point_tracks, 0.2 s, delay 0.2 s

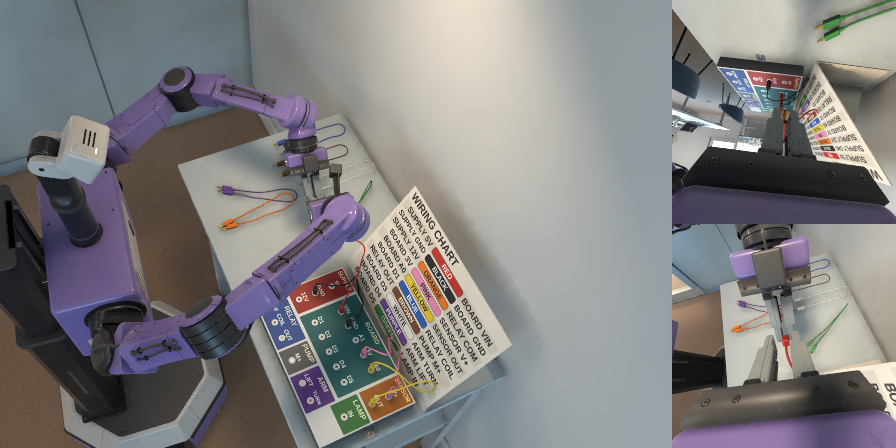R -36 -51 1460, -27 -20 94, 94 -25 22, 22. L -51 -55 1522, 18 95 26, 95 -24 22, 10. Base. Camera 1454, 6 -53 -84
0: (333.5, 210.1, 1.347)
1: (310.5, 203.0, 1.455)
2: (328.1, 198.5, 1.465)
10: (303.8, 150.7, 1.491)
11: (319.6, 198.4, 1.525)
12: (307.5, 201.4, 1.519)
base: (0.000, 0.000, 0.000)

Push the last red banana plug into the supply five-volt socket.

0: (330.9, 215.4, 1.381)
1: (308.7, 207.7, 1.489)
2: (325.9, 203.3, 1.498)
10: (303.8, 150.7, 1.492)
11: (317.7, 198.9, 1.524)
12: (309.5, 200.9, 1.520)
